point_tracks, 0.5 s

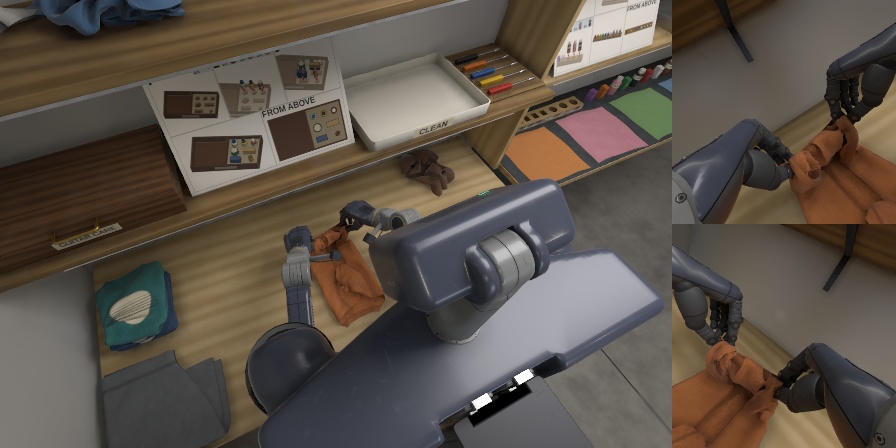R 29 7 1140, -35 44 83, -65 -75 12, 1, tips 16 39 125, 22 55 127, 5 55 126, -13 47 122, -28 49 109. L -82 59 1107, 14 21 97, 26 94 -24, 2, tips 14 -37 125, 21 -54 127, 4 -54 126, -12 -47 122, -27 -49 109. Base. Camera 1063, -1 -55 -84
0: (359.8, 207.3, 1.041)
1: (346.4, 227.7, 1.138)
2: (342.1, 222.7, 1.141)
3: (0.016, 0.039, 0.125)
4: (0.022, 0.055, 0.127)
5: (0.005, 0.055, 0.126)
6: (-0.013, 0.047, 0.122)
7: (-0.028, 0.049, 0.109)
10: (299.5, 235.2, 0.991)
11: (309.4, 245.5, 1.104)
12: (307.7, 238.8, 1.110)
13: (0.014, -0.037, 0.125)
14: (0.021, -0.054, 0.127)
15: (0.004, -0.054, 0.126)
16: (-0.012, -0.047, 0.122)
17: (-0.027, -0.049, 0.109)
base: (0.000, 0.000, 0.000)

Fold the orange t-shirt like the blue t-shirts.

0: (367.3, 215.8, 1.019)
1: (351.5, 234.4, 1.118)
2: (347.4, 229.5, 1.119)
3: (0.020, 0.078, 0.103)
4: (0.019, 0.030, 0.115)
5: (0.005, 0.042, 0.119)
7: (-0.027, 0.049, 0.109)
10: (304.7, 246.2, 0.967)
11: (313.4, 253.1, 1.083)
12: (311.9, 246.8, 1.087)
13: (0.017, -0.058, 0.118)
14: (0.020, -0.040, 0.121)
15: (0.004, -0.047, 0.122)
